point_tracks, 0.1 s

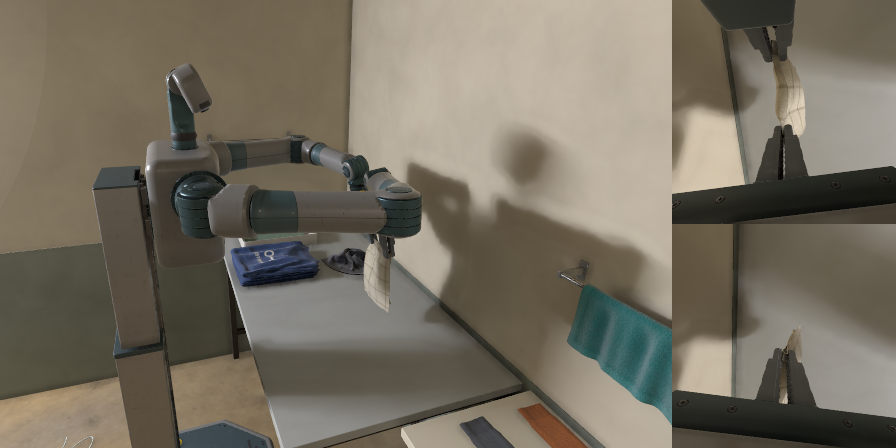R 169 93 1409, 18 84 50, -92 33 -22, 9. L 127 52 1516, 24 91 34, -90 34 -27, 4. Base. Camera 900, 2 -93 -36
0: (383.1, 220.4, 1.348)
1: (391.8, 250.5, 1.412)
2: (383.7, 253.7, 1.406)
10: (364.1, 206.2, 1.475)
11: (368.8, 239.4, 1.513)
12: (374.8, 236.9, 1.519)
base: (0.000, 0.000, 0.000)

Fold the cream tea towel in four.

0: (383.1, 220.4, 1.348)
1: (391.3, 250.7, 1.412)
2: (384.2, 253.4, 1.406)
10: (364.1, 206.1, 1.475)
11: (368.6, 239.4, 1.513)
12: (375.0, 236.9, 1.519)
